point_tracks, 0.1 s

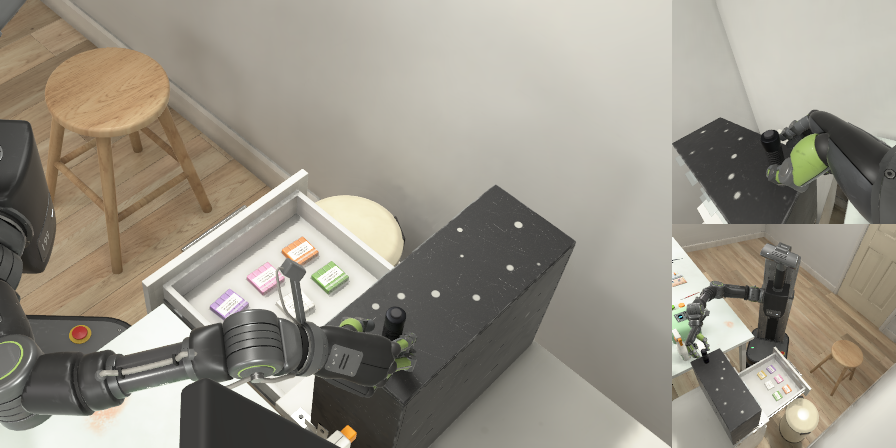R 66 146 1198, 34 -12 93, 88 40 -26, 41, tips 16 22 113, 25 80 114, 7 79 114, -12 46 64, -26 44 58. Camera 1497, 7 -62 -78
0: (356.9, 358.7, 1.086)
1: (365.1, 324.8, 1.206)
2: (406.9, 345.3, 1.190)
3: (0.016, 0.022, 0.113)
4: (0.025, 0.080, 0.114)
5: (0.007, 0.079, 0.114)
6: (-0.012, 0.046, 0.064)
7: (-0.026, 0.044, 0.058)

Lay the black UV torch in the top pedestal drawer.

0: (360.4, 359.9, 1.102)
1: (367.5, 323.8, 1.221)
2: (409.7, 344.3, 1.206)
3: (0.016, 0.020, 0.113)
4: (0.025, 0.079, 0.114)
6: (-0.012, 0.047, 0.064)
7: (-0.026, 0.045, 0.058)
